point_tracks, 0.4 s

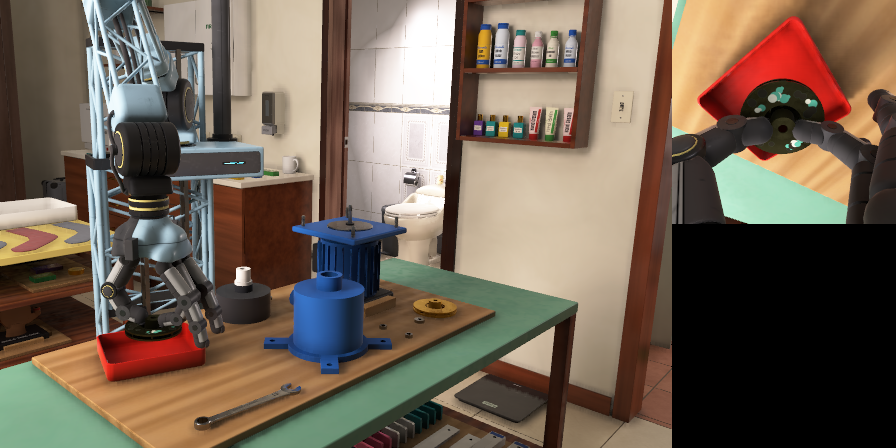R -291 158 984, -2 98 21, 98 6 -20, 19, tips 0 -23 157, 30 95 176, 0 19 159, -30 94 176. Base. Camera 1240, 2 -98 -21
0: (150.0, 249.2, 0.959)
1: (141.8, 320.9, 0.987)
2: (164.1, 323.2, 0.980)
3: (0.000, -0.023, 0.157)
4: (0.030, 0.095, 0.176)
5: (0.000, 0.019, 0.159)
6: (-0.030, 0.094, 0.176)
base: (0.000, 0.000, 0.000)

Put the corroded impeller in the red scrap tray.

0: (148.8, 251.3, 0.961)
1: (144.7, 323.3, 0.988)
2: (158.3, 324.8, 0.983)
3: (0.000, -0.008, 0.148)
5: (0.000, -0.009, 0.142)
